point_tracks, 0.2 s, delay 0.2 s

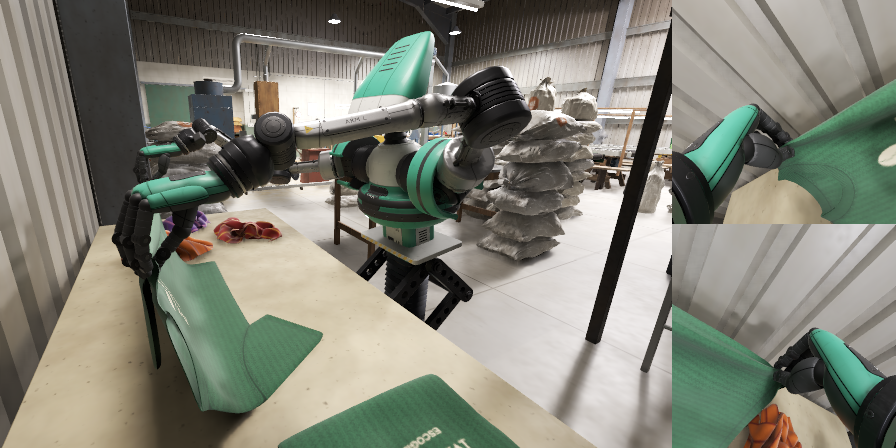R -531 -113 920, -34 93 10, -81 -24 -53, 0, tips 16 37 125, 22 52 126, 2 47 125, -12 47 122, -28 48 109. L -236 47 408, -34 94 9, 81 24 54, 0, tips 16 -37 125, 21 -52 126, 6 -51 126, -13 -47 122, -28 -49 109. Base. Camera 1268, 1 -96 -29
0: (157.3, 141.5, 0.908)
1: (148.9, 183.7, 0.925)
2: (140.9, 181.5, 0.915)
3: (0.016, 0.037, 0.125)
4: (0.022, 0.052, 0.126)
5: (0.002, 0.047, 0.125)
6: (-0.012, 0.047, 0.122)
7: (-0.028, 0.048, 0.109)
10: (173.3, 168.4, 0.397)
11: (154.0, 261.9, 0.414)
12: (135.9, 259.1, 0.403)
13: (0.016, -0.037, 0.125)
14: (0.021, -0.052, 0.126)
15: (0.006, -0.051, 0.126)
16: (-0.013, -0.047, 0.122)
17: (-0.028, -0.049, 0.109)
base: (0.000, 0.000, 0.000)

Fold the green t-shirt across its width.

0: (157.6, 139.3, 0.907)
1: (148.3, 181.5, 0.923)
2: (140.3, 179.1, 0.913)
3: (0.021, 0.077, 0.103)
4: (0.018, 0.027, 0.114)
5: (0.005, 0.038, 0.120)
10: (173.0, 163.3, 0.395)
11: (152.7, 257.5, 0.411)
12: (134.5, 254.4, 0.400)
13: (0.020, -0.078, 0.103)
14: (0.018, -0.027, 0.114)
15: (0.005, -0.038, 0.119)
16: (-0.012, -0.046, 0.122)
